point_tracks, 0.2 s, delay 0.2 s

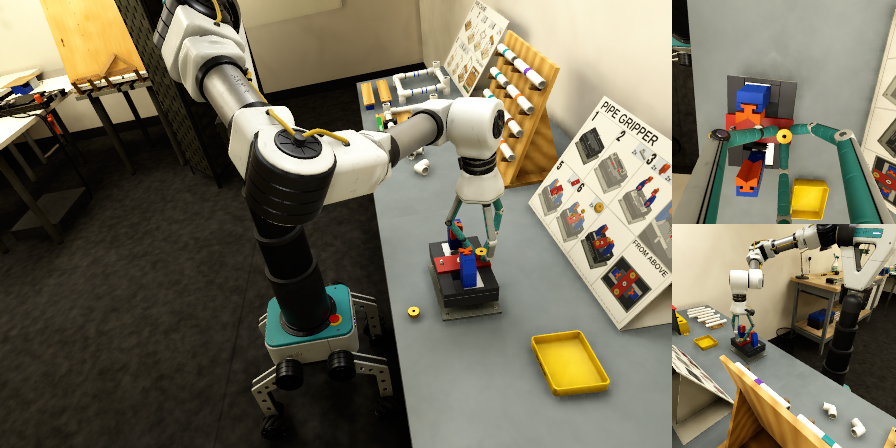R 299 58 905, 21 78 58, 90 8 -44, 19, tips 0 -15 199, 15 7 199, -14 8 199. Base. Camera 740, -19 -78 -59
0: (478.9, 203.7, 0.835)
1: (470.5, 250.0, 0.913)
2: (490.2, 252.0, 0.896)
3: (0.000, -0.015, 0.199)
4: (0.015, 0.007, 0.199)
5: (-0.014, 0.008, 0.199)
base: (0.000, 0.000, 0.000)

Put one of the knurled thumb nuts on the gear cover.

0: (478.5, 203.9, 0.835)
1: (468.1, 249.8, 0.916)
2: (491.7, 252.4, 0.895)
3: (0.000, -0.020, 0.199)
4: (0.018, 0.010, 0.199)
5: (-0.017, 0.010, 0.199)
